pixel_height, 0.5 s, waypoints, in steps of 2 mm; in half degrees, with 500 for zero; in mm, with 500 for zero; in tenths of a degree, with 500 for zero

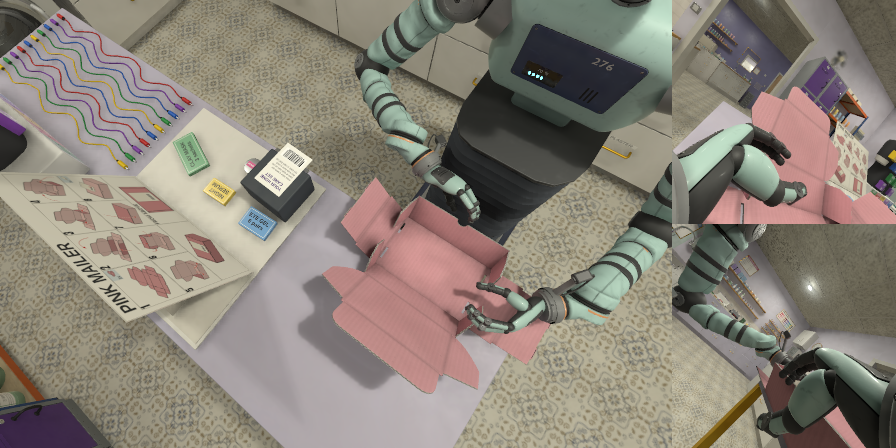R 216 700 263, 39 73 -57, 42 -69 -60, 50, tips 13 8 104, 18 71 105, 4 71 105. L 207 653 73, -87 3 49, 49 7 87, 34, tips 13 -16 105, 18 -63 105, 4 -63 105. Base. Camera 1591, -8 94 33, 100 9 0

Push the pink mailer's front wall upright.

R460213445500500500501t500500500m500500500 L481288467503500497499t500500500i500500500m500501500 B500500500
